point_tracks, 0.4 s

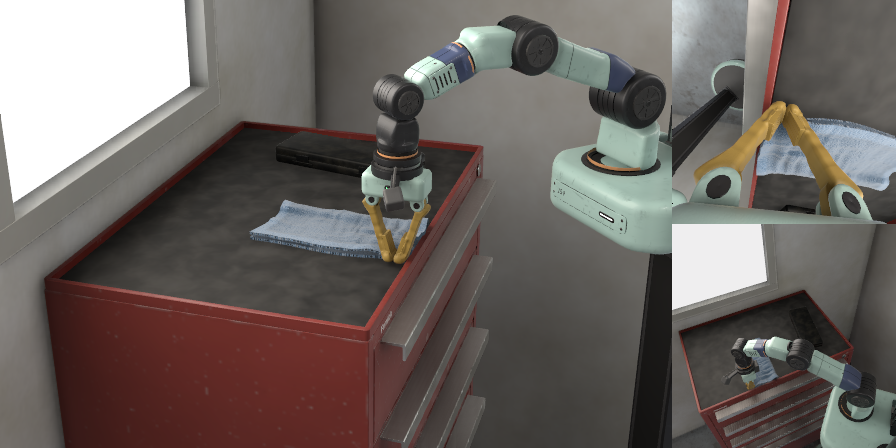R 83 39 1554, 1 91 41, -93 -14 33, 0. Camera 693, -1 -91 -41
0: (396.1, 170.5, 1.505)
1: (401.6, 252.1, 1.551)
2: (387.9, 250.0, 1.558)

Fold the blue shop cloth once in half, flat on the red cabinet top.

0: (397.3, 156.8, 1.498)
1: (403.2, 239.2, 1.544)
2: (389.3, 237.1, 1.550)
